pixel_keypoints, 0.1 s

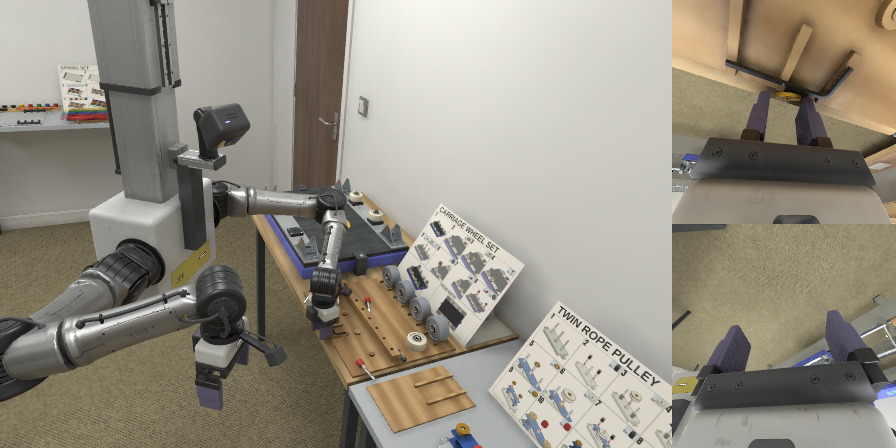R -190 264 803, -7 89 46, -23 43 -87, 94. L -43 314 1384, -7 89 46, 57 41 -71, 35. Base. Camera 932, 7 -88 -46

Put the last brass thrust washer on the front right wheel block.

R386645500 L487607500487659509483654491 B500500500
